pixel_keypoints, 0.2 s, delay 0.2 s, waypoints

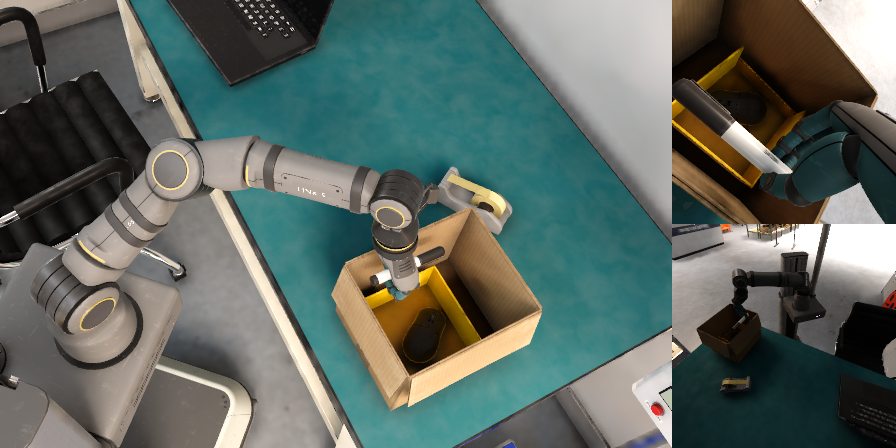R 89 79 1144, -23 10 97, 37 93 -1, 11, tips 12 27 104, 17 51 105, 3 52 105. Camera 1238, 7 -47 -88

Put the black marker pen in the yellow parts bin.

R587625568556612560561628560t501516494i499490496m500494498
